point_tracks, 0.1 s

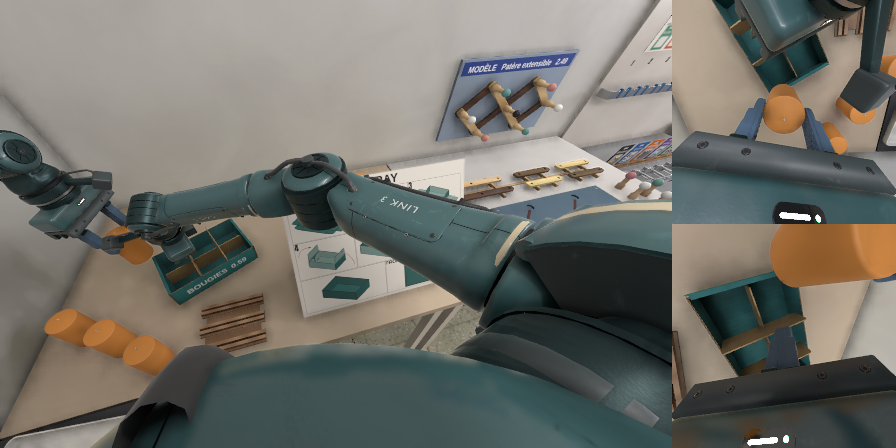R -374 55 598, -31 34 89, -58 -81 10, 0. L -457 28 519, 15 61 77, -3 79 -62, 51. Base. Head -28 47. Camera 1419, 0 -68 -73
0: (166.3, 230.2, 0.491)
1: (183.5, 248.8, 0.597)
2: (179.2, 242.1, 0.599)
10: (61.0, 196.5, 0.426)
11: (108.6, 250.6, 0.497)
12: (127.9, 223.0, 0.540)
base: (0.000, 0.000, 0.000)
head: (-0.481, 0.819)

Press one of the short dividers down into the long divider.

0: (168.0, 232.9, 0.497)
1: (184.8, 250.9, 0.602)
2: (180.5, 244.2, 0.604)
10: (60.7, 196.3, 0.425)
11: (109.7, 248.6, 0.499)
12: (126.7, 224.3, 0.537)
